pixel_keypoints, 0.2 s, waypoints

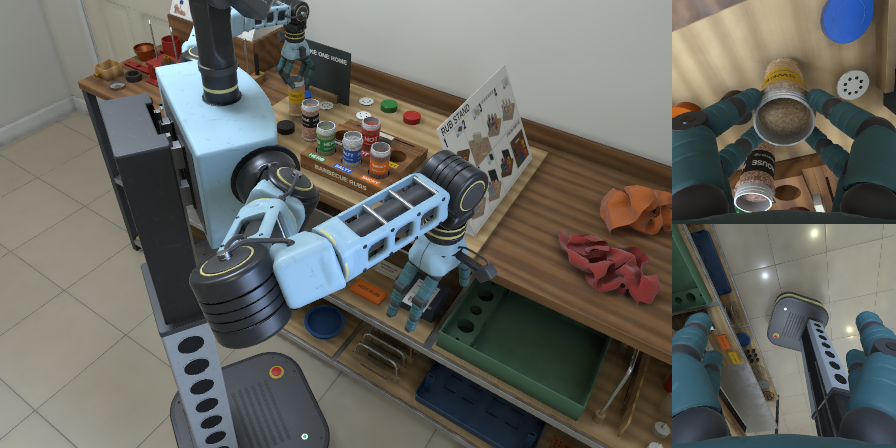R 147 110 853, -2 74 67, -73 45 -52, 112, tips 19 -66 131, 19 66 131, -19 66 131, -19 -66 131. L -126 -456 1727, -2 74 67, 80 -39 46, 34, tips 19 25 130, 19 -25 130, -19 -25 130, -19 25 131. Base. Camera 966, 2 -74 -67

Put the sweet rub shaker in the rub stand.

R603520499618572499564636500t500500500i500500500m500500500r500500500 L460203474466257473455262477t500493498i500510497m500510497r500489497 B500500500
